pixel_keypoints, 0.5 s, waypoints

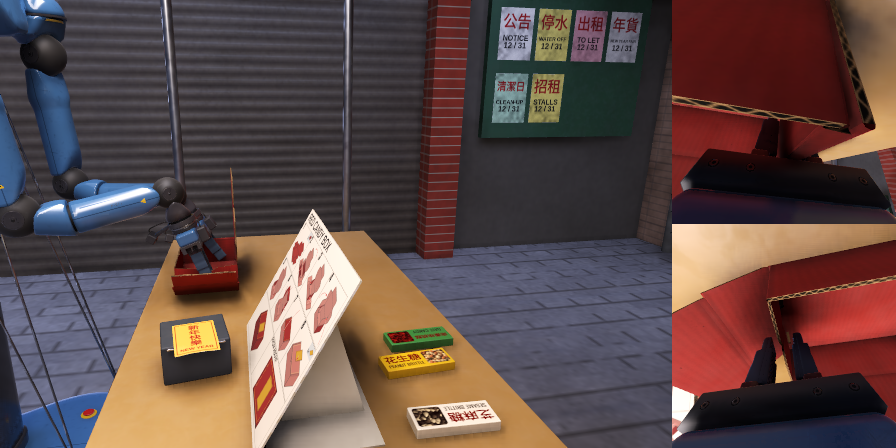R -336 122 1252, 34 89 30, -23 -23 95, 26. L -356 91 1492, 54 77 33, -21 -25 94, 19. Base. Camera 502, 1 -97 -26

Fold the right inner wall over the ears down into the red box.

R350488495370554495370546495 L360500502385543496385546508 B500500500
